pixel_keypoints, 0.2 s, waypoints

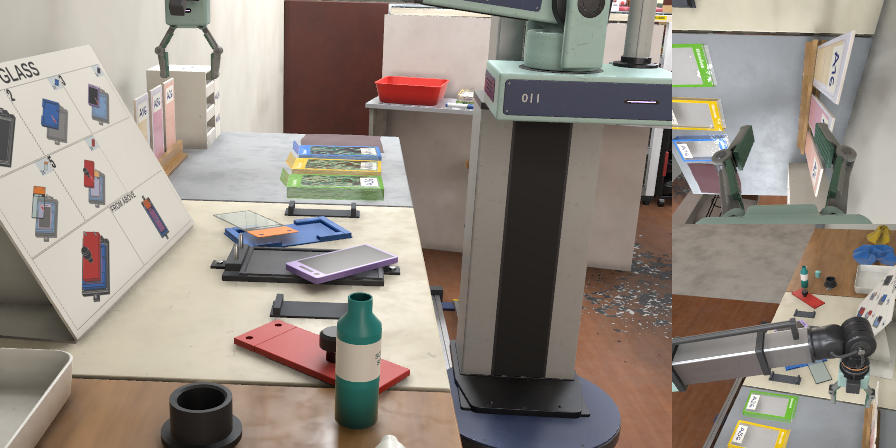R -260 -267 1480, -2 96 29, -100 -1 -3, 76. Camera 381, 2 -96 -29

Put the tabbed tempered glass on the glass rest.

R363197466393303467337303465
